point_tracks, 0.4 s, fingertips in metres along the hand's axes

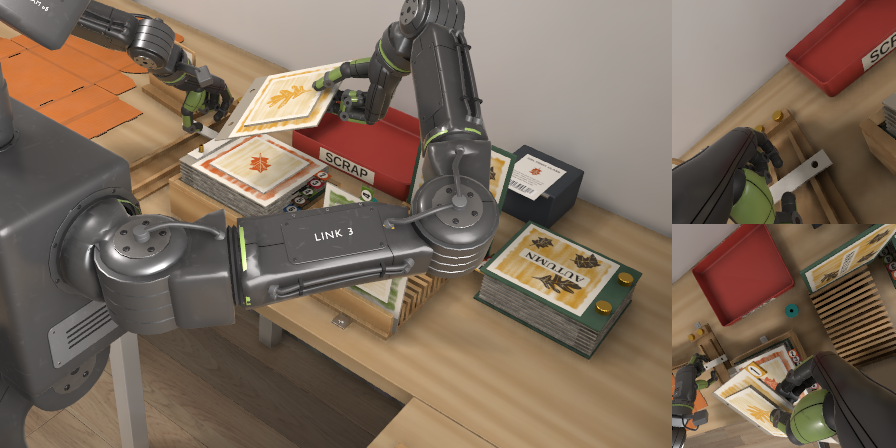R -16 -189 1196, -90 3 44, 34 68 65, 2, tips 15 36 124, 24 53 125, 6 52 125, -10 42 56, -22 42 51. L -236 -178 1528, -7 78 62, -62 45 -64, 19, tips 17 -24 107, 17 -70 108, 6 -44 69, -10 -40 60, -22 -40 54. Base. Camera 1632, 7 -78 -62
0: (401.9, 82.4, 1.143)
1: (321.2, 85.1, 1.188)
2: (326.5, 97.0, 1.203)
3 thumb: (0.015, 0.036, 0.124)
4 index: (0.024, 0.053, 0.125)
5 middle: (0.006, 0.052, 0.125)
6 ring: (-0.010, 0.042, 0.056)
7 little: (-0.022, 0.042, 0.051)
10: (204.8, 66.9, 1.454)
11: (198.6, 129.8, 1.516)
12: (213.9, 122.0, 1.540)
13 thumb: (0.017, -0.024, 0.107)
14 index: (0.017, -0.070, 0.108)
15 middle: (0.006, -0.044, 0.069)
16 ring: (-0.010, -0.040, 0.060)
17 little: (-0.022, -0.040, 0.054)
base: (0.000, 0.000, 0.000)

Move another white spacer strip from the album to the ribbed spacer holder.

0: (443.1, 27.0, 1.114)
1: (368.0, 70.2, 1.164)
2: (376.6, 77.1, 1.177)
3 thumb: (0.016, 0.051, 0.119)
4 index: (0.022, 0.046, 0.122)
5 middle: (0.005, 0.045, 0.122)
10: (191.7, 39.9, 1.379)
11: (183.5, 105.2, 1.446)
12: (204.7, 101.2, 1.461)
15 middle: (0.006, -0.044, 0.074)
16 ring: (-0.010, -0.041, 0.063)
17 little: (-0.021, -0.039, 0.059)
